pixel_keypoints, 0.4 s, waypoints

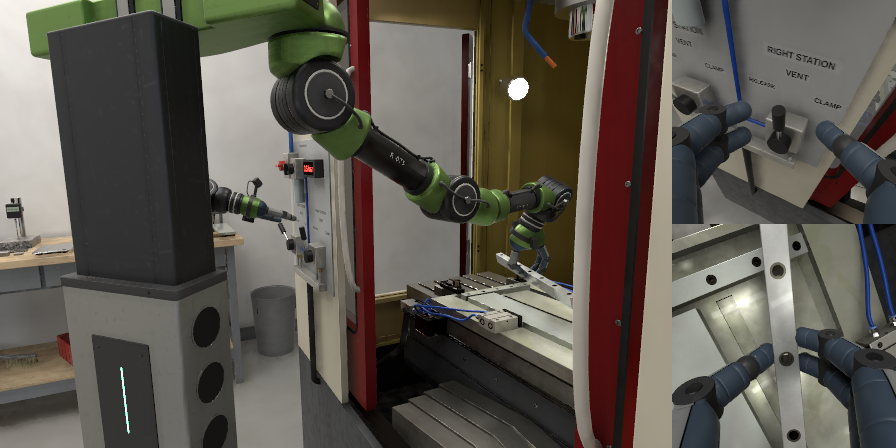R 538 133 1209, 26 85 45, 96 -28 -2, 12, tips 0 -14 144, 12 16 146, -12 16 146. L -153 -21 1288, 71 22 67, 67 9 -74, 51, tips 0 35 145, 12 -34 147, -12 -34 147. Camera 422, -3 -99 -15

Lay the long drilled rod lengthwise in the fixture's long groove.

R725539402716600406722596411t500530482i500473487m500473486 L414473500456489497440486502t500500500i500500500m500500500
